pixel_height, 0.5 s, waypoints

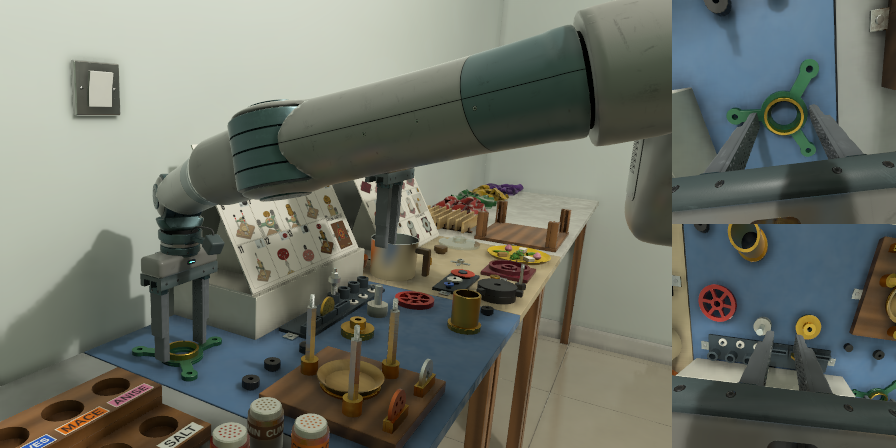R 113 267 1062, 0 100 0, -49 0 -87, 30. L -243 424 881, 0 100 0, -50 0 -87, 75. Base. Camera 449, 1 22 98, 100 -5 0

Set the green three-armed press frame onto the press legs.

R385238182 L181344023500500500464 B500500500
